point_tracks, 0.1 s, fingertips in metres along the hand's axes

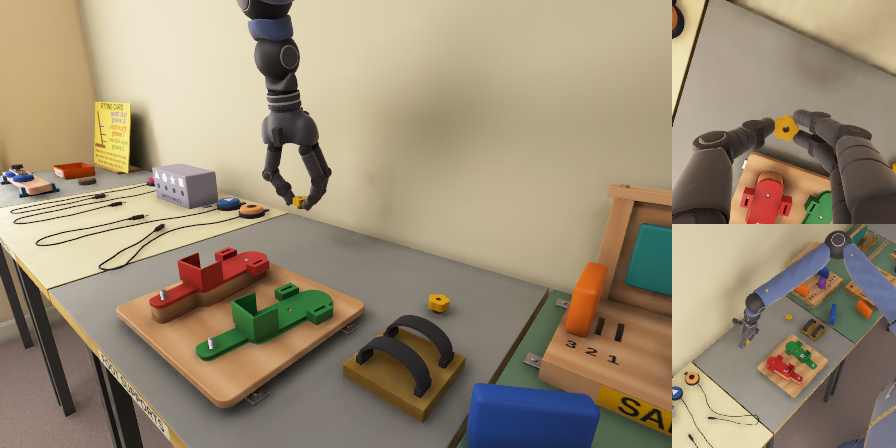R -75 -57 767, 10 87 49, 92 10 -37, 22, tips 0 -23 176, 15 21 178, -15 23 178. Camera 1112, 0 -94 -34
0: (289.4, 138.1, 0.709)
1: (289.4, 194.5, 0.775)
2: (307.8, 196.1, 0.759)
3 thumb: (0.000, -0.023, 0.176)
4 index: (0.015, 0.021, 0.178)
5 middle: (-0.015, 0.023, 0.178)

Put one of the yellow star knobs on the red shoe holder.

0: (270.0, 141.5, 0.664)
1: (273.7, 201.6, 0.727)
2: (286.7, 202.5, 0.719)
3 thumb: (0.000, -0.012, 0.173)
4 index: (0.015, 0.012, 0.175)
5 middle: (-0.015, 0.013, 0.175)
